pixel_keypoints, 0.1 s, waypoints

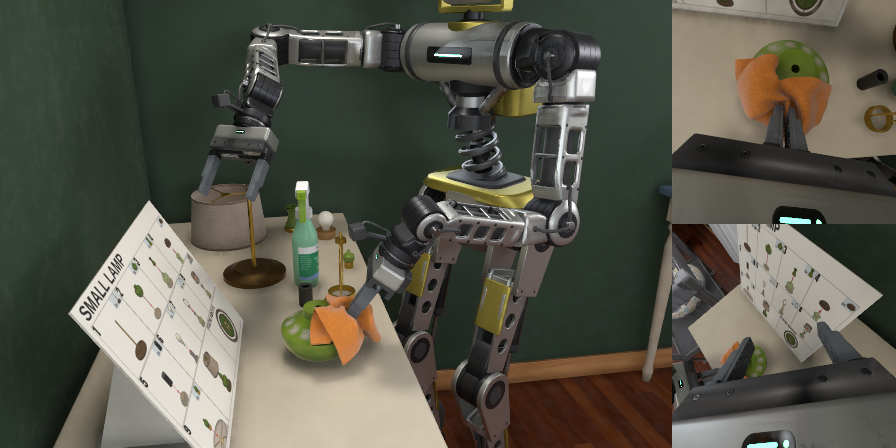R -191 -59 1000, -25 91 -33, -92 -12 38, 88. L 32 152 997, -54 77 33, 9 -34 94, 5. Base. Camera 570, -2 -94 -34

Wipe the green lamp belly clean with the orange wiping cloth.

R412363500 L550538529513609525513616531 B500500500
